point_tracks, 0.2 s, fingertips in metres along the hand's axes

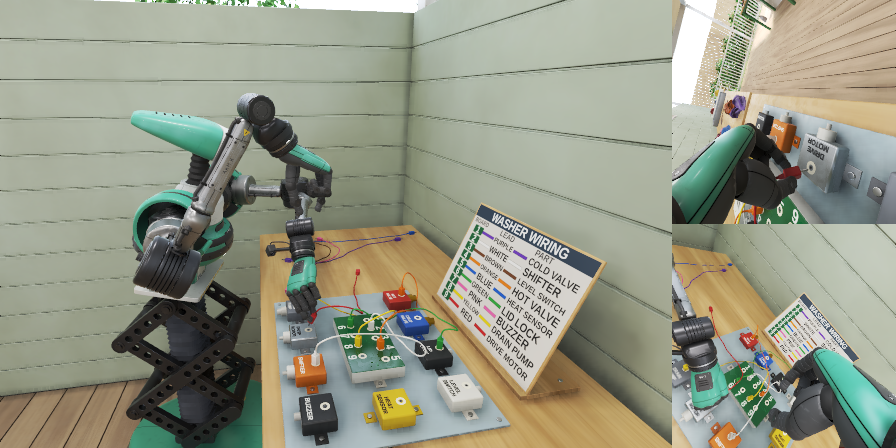R -55 -35 788, 1 95 32, 85 -18 50, 15, tips 15 26 125, 15 68 125, 7 44 74, -10 40 66, -21 39 59. L -61 223 955, 40 90 17, 32 -31 90, 1, tips 16 -36 124, 17 -59 125, 7 -45 63, -10 -43 56, -22 -42 51. Base. Camera 594, 0 -95 -32
0: (306.0, 146.5, 0.750)
1: (300.3, 207.3, 0.779)
2: (315.7, 204.6, 0.797)
3 thumb: (0.015, 0.026, 0.125)
4 index: (0.015, 0.068, 0.125)
5 middle: (0.007, 0.044, 0.074)
6 ring: (-0.010, 0.040, 0.066)
7 little: (-0.021, 0.039, 0.059)
10: (289.9, 270.4, 0.935)
11: (312.0, 310.9, 0.965)
12: (308.8, 315.4, 0.946)
13 thumb: (0.016, -0.036, 0.124)
14 index: (0.017, -0.059, 0.125)
15 middle: (0.007, -0.045, 0.063)
16 ring: (-0.010, -0.043, 0.056)
17 little: (-0.022, -0.042, 0.051)
base: (0.000, 0.000, 0.000)

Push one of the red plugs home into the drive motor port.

0: (305.9, 146.4, 0.750)
1: (300.2, 207.2, 0.779)
2: (315.6, 204.5, 0.797)
5 middle: (0.006, 0.044, 0.074)
10: (289.5, 271.7, 0.936)
11: (311.5, 312.3, 0.965)
12: (308.5, 316.5, 0.947)
13 thumb: (0.018, -0.052, 0.118)
14 index: (0.019, -0.043, 0.119)
15 middle: (0.007, -0.045, 0.064)
16 ring: (-0.010, -0.042, 0.056)
